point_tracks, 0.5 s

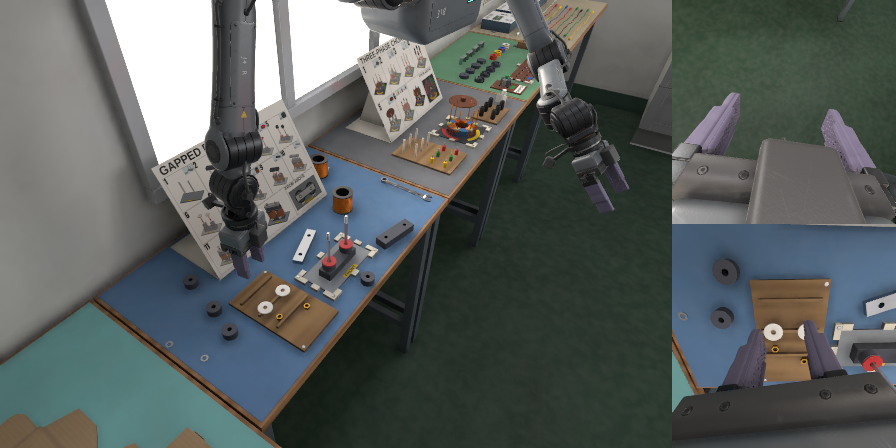R -183 85 938, 2 75 67, 43 -61 67, 43. L 638 -64 1009, 52 85 11, -68 49 -54, 94. Base. Camera 799, -1 -75 -66
0: (240.8, 220.9, 0.858)
1: (241.2, 272.9, 0.916)
2: (257.7, 253.2, 0.959)
10: (587.9, 150.5, 0.996)
11: (603.3, 207.1, 0.978)
12: (620.1, 184.5, 1.040)
base: (0.000, 0.000, 0.000)

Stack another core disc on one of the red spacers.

0: (199.9, 248.7, 0.863)
1: (202.9, 299.9, 0.919)
2: (219.7, 277.6, 0.966)
10: (587.9, 150.5, 0.996)
11: (603.3, 207.0, 0.978)
12: (620.1, 184.4, 1.040)
